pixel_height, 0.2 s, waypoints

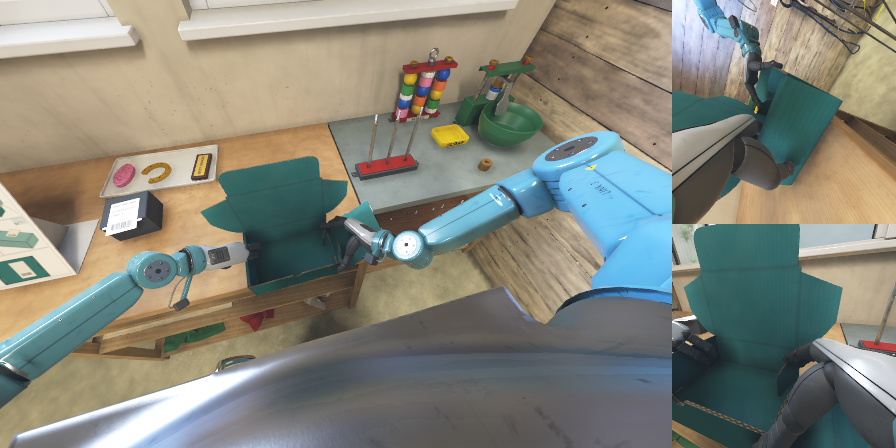R -11 545 283, -68 72 -11, -27 -10 96, 96, tips 14 -21 118, 26 108 123, 2 107 125. L -246 575 267, 3 89 45, -95 17 -28, 5, tips 15 -46 121, 21 -65 124, 4 -67 123. Base. Head -15 57. Camera 609, 0 84 54, 100 0 0

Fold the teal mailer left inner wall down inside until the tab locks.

R330245061497499500500t502501501i495497501m502499501 L248254034524505498495t502493497i499503499m501501500 B500500500
